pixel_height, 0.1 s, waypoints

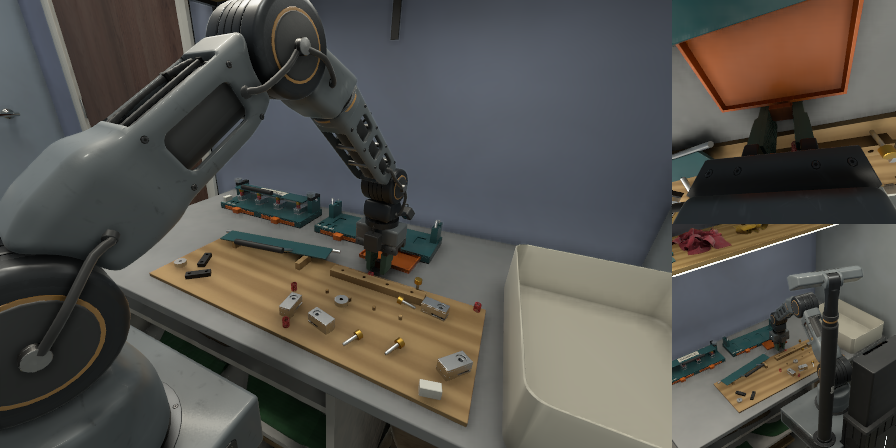R 101 360 581, 2 100 3, 83 0 -56, 22. Base. Camera 377, 0 41 91, 100 -1 0

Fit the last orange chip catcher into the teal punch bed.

R381262018500496500491 B500500500
